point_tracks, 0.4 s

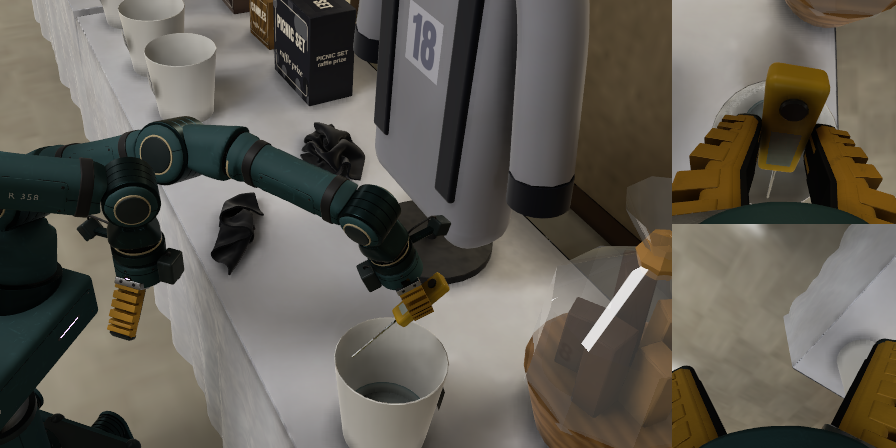R -260 112 1132, -3 77 64, 34 -59 73, 87. L 123 113 1273, 39 64 66, 26 62 -74, 31. Camera 1219, 3 -77 -64
0: (136.3, 238.0, 1.056)
1: (127.2, 330.3, 1.093)
2: (166.2, 279.0, 1.172)
10: (387.5, 247.8, 1.194)
11: (419.3, 306.9, 1.254)
12: (408.6, 284.5, 1.292)

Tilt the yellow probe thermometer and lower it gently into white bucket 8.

0: (136.2, 238.0, 1.056)
1: (127.1, 330.3, 1.093)
2: (166.1, 278.9, 1.172)
10: (385.8, 263.4, 1.211)
11: (416.4, 319.1, 1.275)
12: (407.5, 300.1, 1.307)
